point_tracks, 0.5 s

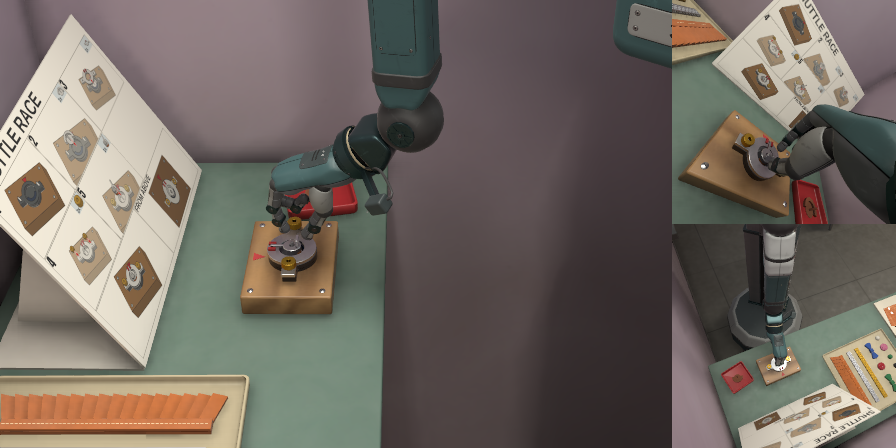R -51 4 1305, -11 69 72, -96 -26 10, 6, tips 15 32 125, 16 62 125, 6 44 75. Base. Camera 861, -4 -80 -60
0: (303.2, 157.4, 1.219)
1: (304.6, 228.9, 1.303)
2: (285.2, 223.7, 1.306)
3: (0.015, 0.032, 0.125)
4: (0.016, 0.062, 0.125)
5: (0.006, 0.044, 0.075)
base: (0.000, 0.000, 0.000)

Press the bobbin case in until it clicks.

0: (305.5, 166.7, 1.226)
1: (305.2, 236.1, 1.311)
2: (285.8, 230.7, 1.314)
4: (0.015, 0.062, 0.126)
